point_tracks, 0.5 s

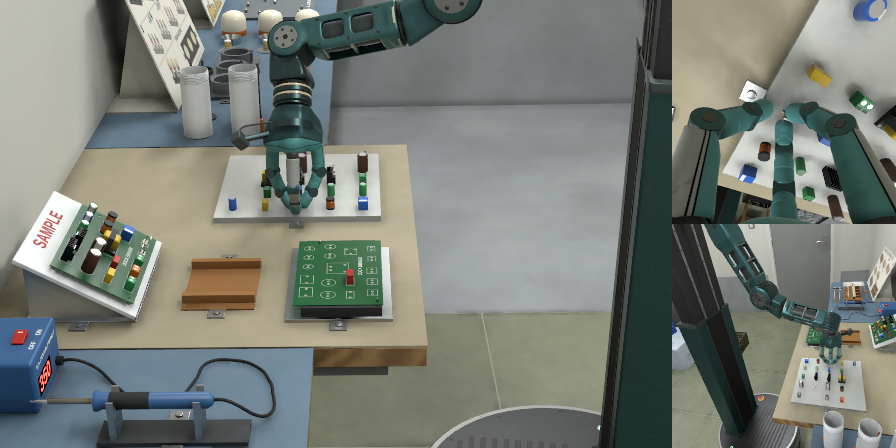R -63 -38 1775, 2 90 43, 2 -43 90, 12, tips 0 -21 152, 9 5 154, -10 6 154. Base. Camera 749, -2 -90 -43
0: (292.1, 127.7, 1.724)
1: (294.7, 202.9, 1.761)
2: (295.6, 194.6, 1.790)
3: (0.000, -0.021, 0.152)
4: (0.009, 0.005, 0.154)
5: (-0.010, 0.006, 0.154)
base: (0.000, 0.000, 0.000)

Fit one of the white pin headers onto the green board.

0: (292.5, 111.2, 1.709)
1: (295.6, 185.9, 1.752)
2: (295.5, 180.9, 1.770)
3: (0.000, -0.021, 0.153)
4: (0.002, 0.001, 0.150)
5: (-0.003, 0.002, 0.151)
